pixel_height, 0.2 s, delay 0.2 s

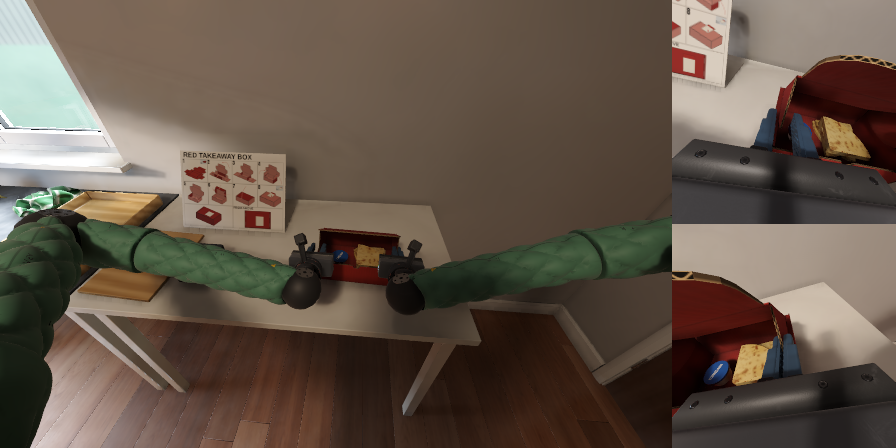R 179 522 527, 13 31 94, 99 1 -14, 2. L -52 513 533, 11 32 94, 99 -1 -12, 22. Base. Head 5 38. Camera 640, 0 62 78, 100 0 0

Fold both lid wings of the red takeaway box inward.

R395250118499500501498 L320246194465510517500 B500500500
